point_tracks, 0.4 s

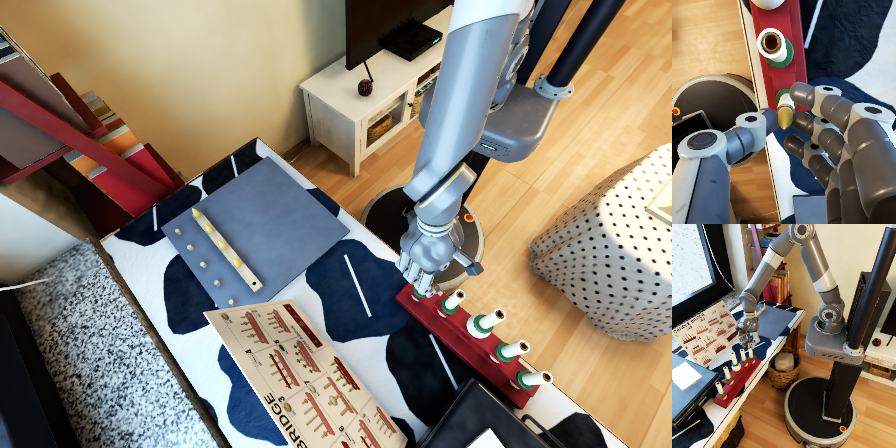R 206 106 674, 19 61 77, -83 52 -20, 12, tips 0 -17 176, 30 14 177, 0 18 178, -30 12 177. Base. Camera 831, -4 -50 -87
0: (432.1, 240.8, 0.582)
1: (435.0, 267.8, 0.677)
2: (423.7, 275.9, 0.671)
3: (0.000, -0.017, 0.176)
4: (0.030, 0.014, 0.177)
5: (0.000, 0.018, 0.178)
6: (-0.030, 0.012, 0.177)
base: (0.000, 0.000, 0.000)

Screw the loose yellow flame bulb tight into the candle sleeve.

0: (432.2, 241.8, 0.581)
1: (434.1, 273.7, 0.670)
2: (424.6, 271.7, 0.677)
3: (0.000, -0.012, 0.174)
5: (0.000, 0.014, 0.177)
6: (-0.030, 0.011, 0.177)
